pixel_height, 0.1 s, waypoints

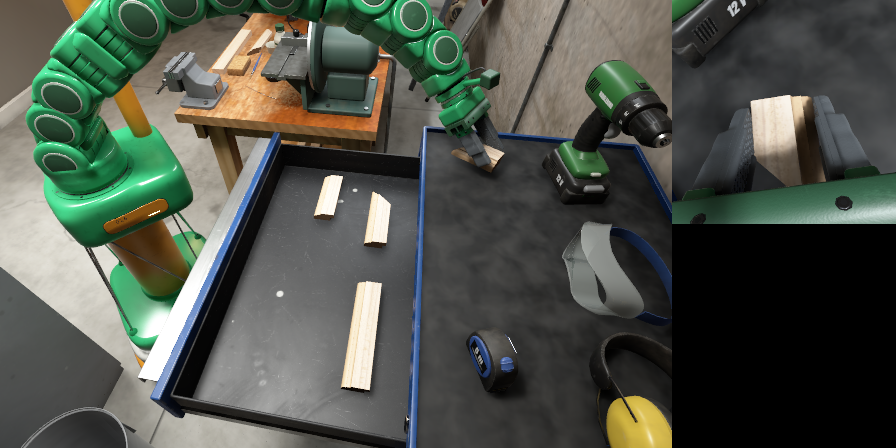R 298 487 596, 56 69 -47, -65 0 -76, 46. Camera 651, -1 76 65, 100 2 0

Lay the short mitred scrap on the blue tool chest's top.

R487159150500500500490
